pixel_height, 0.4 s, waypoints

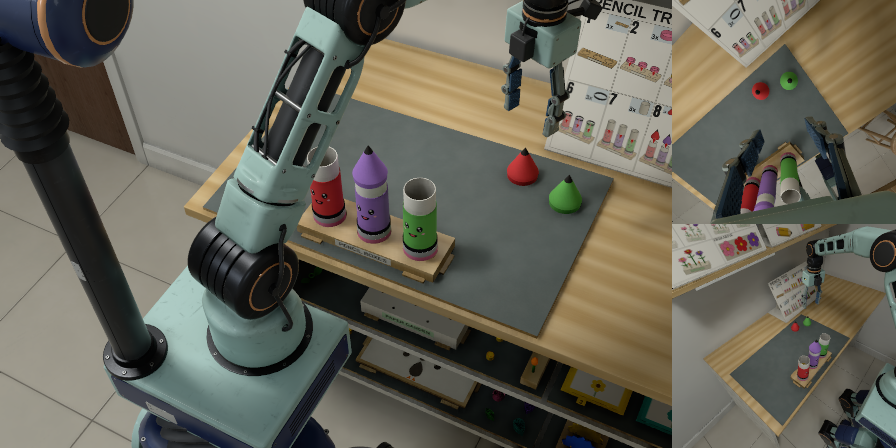R 239 944 1065, -1 100 -1, 60 0 -80, 73. Base. Camera 1189, -6 74 67, 100 8 0

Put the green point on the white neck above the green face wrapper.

R571161110501513499500
